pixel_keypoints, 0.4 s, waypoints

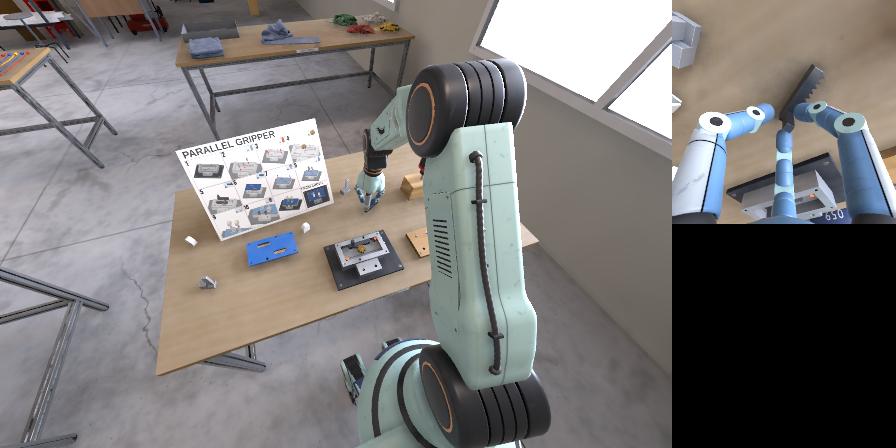R 114 -78 816, 0 58 81, 74 55 -39, 24, tips 0 -20 146, 18 10 147, -17 10 147. Base. Camera 658, 0 -58 -81

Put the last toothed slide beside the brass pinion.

R534431503526464499533471506t500500500i487493498m512492498 B500500500
